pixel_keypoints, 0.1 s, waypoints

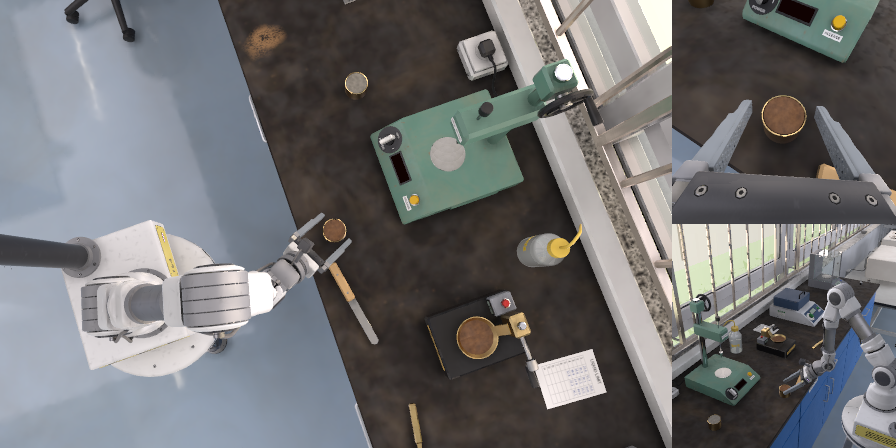R -7 17 1187, 55 -50 67, 72 69 -8, 78. Camera 1232, -1 -12 -99

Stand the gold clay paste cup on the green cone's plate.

R470546524484486522514527522
